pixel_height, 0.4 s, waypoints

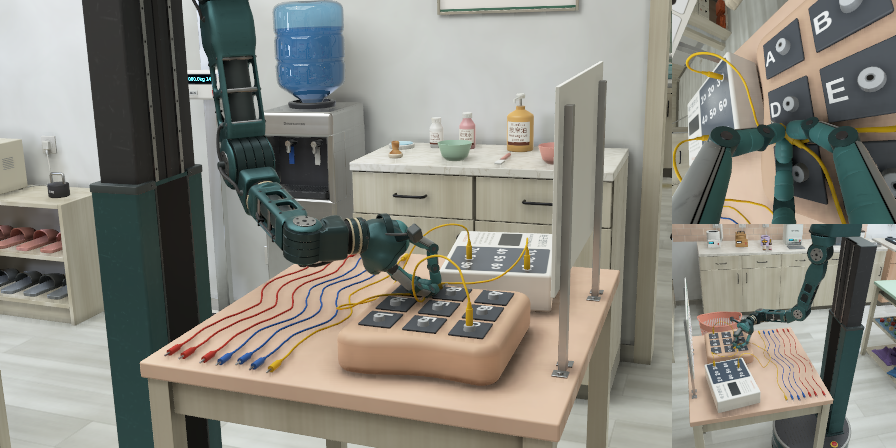R 145 468 1434, 72 66 22, -63 75 -19, 5, tips 0 -8 148, 10 6 150, -11 6 150. Base. Camera 552, -1 24 97, 100 4 0

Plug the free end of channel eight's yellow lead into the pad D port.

R431277092500500501495t500501500i492495496m509495496 B500500500
